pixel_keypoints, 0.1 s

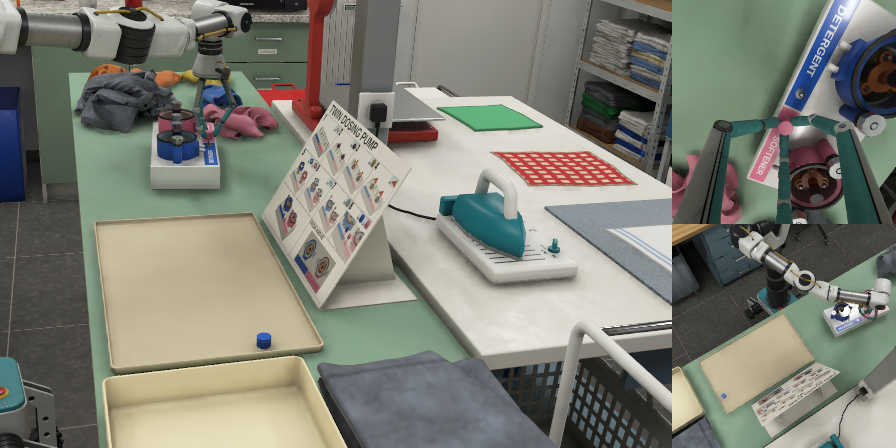R -321 -232 2145, -7 91 40, -99 -3 -11, 17, tips 0 -13 199, 14 10 199, -13 8 199. Base. Camera 752, 7 -91 -40

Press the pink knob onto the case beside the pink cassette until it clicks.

R374292499378361499369361500t500499500i499500500m500499500 B500500500
